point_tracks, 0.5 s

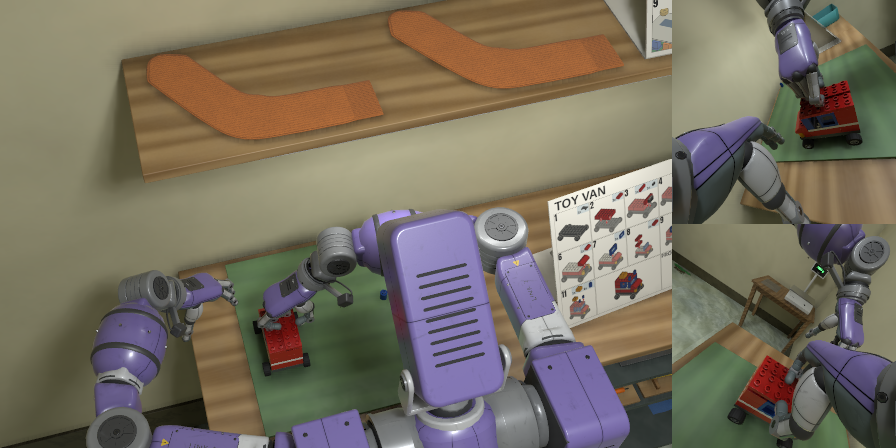R -93 199 1678, 2 60 80, -98 19 -11, 16, tips 17 25 107, 17 66 108, 6 45 63, -10 43 56. L -248 182 1689, 0 59 80, -70 58 -43, 96, tips 16 12 123, 23 -105 124, 6 -105 125, -10 -40 65. Base. Camera 2361, 0 -59 -81
0: (282.4, 292.0, 1.582)
1: (296.0, 323.5, 1.680)
2: (277.6, 327.3, 1.676)
3: (0.017, 0.025, 0.107)
4: (0.017, 0.066, 0.108)
5: (0.006, 0.045, 0.063)
6: (-0.010, 0.043, 0.056)
10: (200.6, 283.1, 1.592)
11: (185.3, 334.9, 1.664)
12: (230.4, 297.9, 1.713)
13: (0.016, 0.012, 0.123)
14: (0.023, -0.105, 0.124)
15: (0.006, -0.105, 0.125)
16: (-0.010, -0.040, 0.065)
base: (0.000, 0.000, 0.000)

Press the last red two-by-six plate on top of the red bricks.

0: (282.3, 292.0, 1.582)
1: (296.6, 323.4, 1.680)
2: (276.9, 327.4, 1.676)
3: (0.017, 0.022, 0.108)
4: (0.017, 0.069, 0.108)
10: (200.5, 283.1, 1.592)
11: (185.3, 334.9, 1.664)
12: (230.3, 297.9, 1.713)
14: (0.023, -0.106, 0.124)
15: (0.006, -0.107, 0.125)
